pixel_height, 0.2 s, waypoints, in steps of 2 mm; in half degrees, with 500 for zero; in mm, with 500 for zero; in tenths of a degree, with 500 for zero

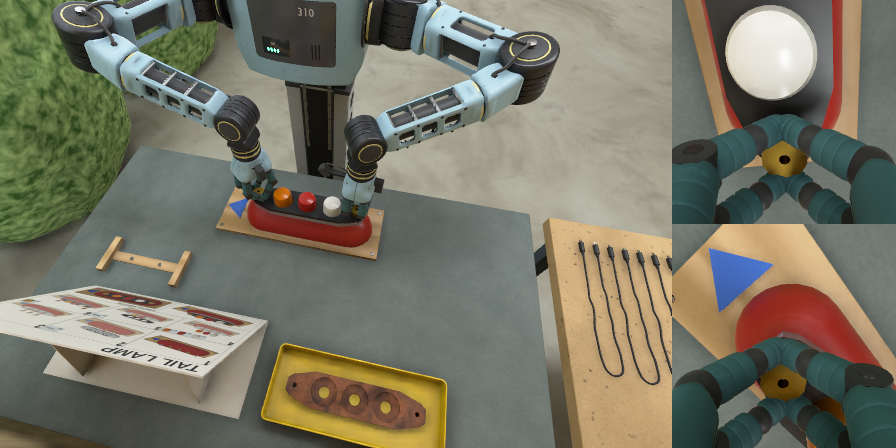R -180 650 499, 0 100 0, 78 0 63, 0, tips 19 -4 131, 19 2 130, -19 4 131, -19 -3 129. L 58 650 447, 0 100 0, 32 0 95, 0, tips 19 2 129, 19 -4 130, -19 -2 129, -19 4 130. Base. Camera 1570, 1 85 53, 100 -1 0

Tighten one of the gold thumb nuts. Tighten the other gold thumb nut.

R258190460500574500500t499509496i500489493m500486492r500511494 L356208460501574499500t499495498i500512494m500510494r500488494 B500500500
